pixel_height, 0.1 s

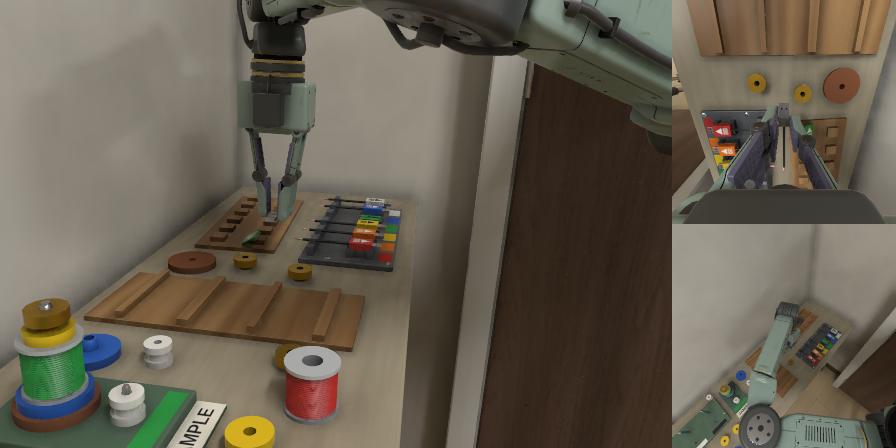R -67 195 687, 0 100 -2, -99 0 17, 14. Base. Camera 276, 1 30 95, 100 -4 0

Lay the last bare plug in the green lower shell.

R305195080501449500494 B500500500
